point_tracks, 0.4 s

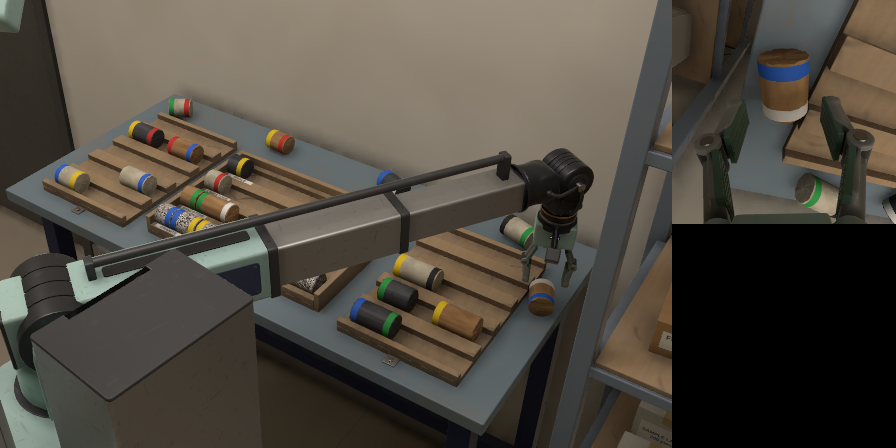R 392 97 1608, 0 80 60, -98 -14 17, 60. Base. Camera 1082, 1 -80 -60
0: (555.0, 223.7, 1.536)
1: (566.6, 278.2, 1.601)
2: (523.2, 272.0, 1.615)
base: (0.000, 0.000, 0.000)

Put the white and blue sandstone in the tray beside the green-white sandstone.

0: (551.2, 241.3, 1.560)
1: (562.8, 294.5, 1.624)
2: (520.1, 287.9, 1.639)
